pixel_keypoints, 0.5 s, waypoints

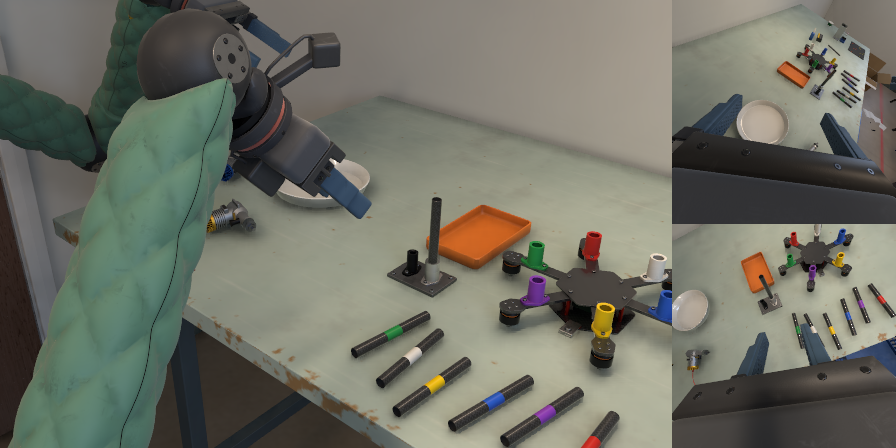R 4 -30 728, 55 45 70, 58 40 -71, 46. L -100 -248 1081, 81 58 -7, -33 35 -88, 110. Camera 511, -1 -88 -48

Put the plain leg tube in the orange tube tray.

R501374654544446630579479635 L366177500412256500449236500
